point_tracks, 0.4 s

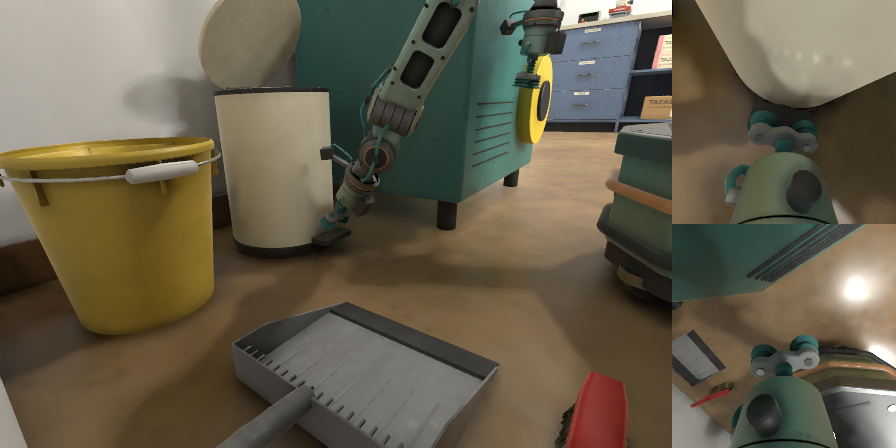R 391 -282 722, -7 94 34, 81 -14 57, 40. L -3 -7 755, -43 67 60, 62 -26 74, 40. Camera 309, -4 -95 -32
0: (540.8, 20.2, 0.682)
1: (517.4, 85.0, 0.705)
2: (532.2, 87.4, 0.739)
10: (360.0, 177.9, 0.683)
11: (341.9, 216.3, 0.777)
12: (324.5, 223.3, 0.733)

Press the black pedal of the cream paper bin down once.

0: (541.0, 20.1, 0.682)
1: (517.5, 84.9, 0.705)
2: (532.3, 87.3, 0.739)
10: (379.6, 144.8, 0.637)
11: (359.9, 191.9, 0.728)
12: (342.3, 197.7, 0.684)
